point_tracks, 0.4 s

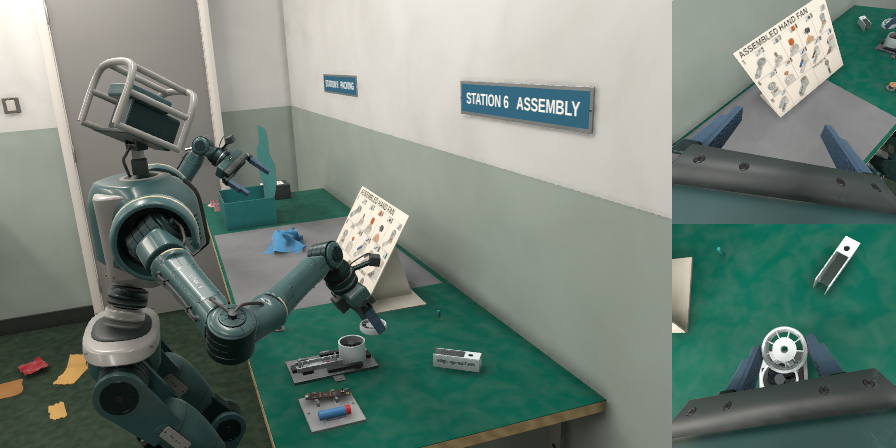R 83 224 1352, 51 74 43, 43 22 -88, 61. L -259 -138 1912, 83 55 -5, -46 64 -62, 110. Base. Camera 694, -7 -96 -28
0: (345.0, 284.4, 1.300)
1: (363.0, 314.8, 1.387)
2: (380.0, 327.6, 1.316)
10: (224.6, 160.0, 1.917)
11: (243.9, 192.5, 1.871)
12: (265.7, 168.7, 1.952)
base: (0.000, 0.000, 0.000)

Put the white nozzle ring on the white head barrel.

0: (323.5, 292.6, 1.301)
1: (342.0, 322.7, 1.387)
2: (357.8, 334.6, 1.323)
